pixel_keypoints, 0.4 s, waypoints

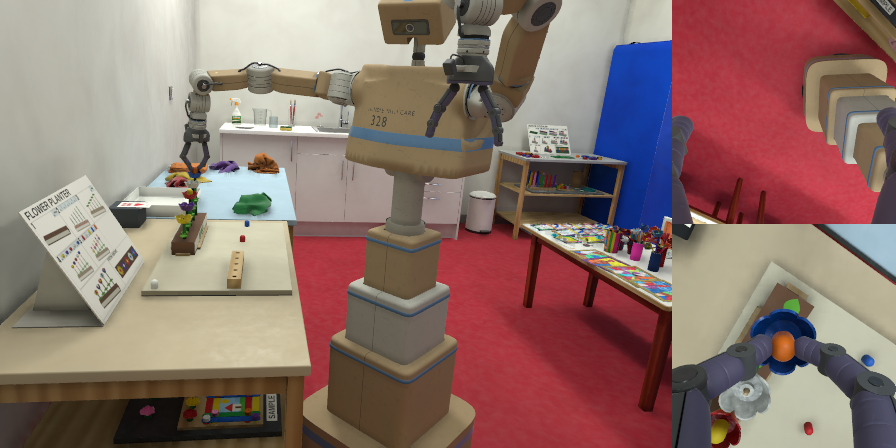R -509 -206 1820, -18 89 41, 79 -12 61, 12, tips 0 -15 145, 0 14 146. L 250 -176 995, -5 96 27, -74 -22 63, 126, tips 0 75 146, 0 -74 147. Base. Camera 562, 5 -96 -27

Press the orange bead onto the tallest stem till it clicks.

R361371503357419505362418501t500514494i500478490 L632271500 B500500500
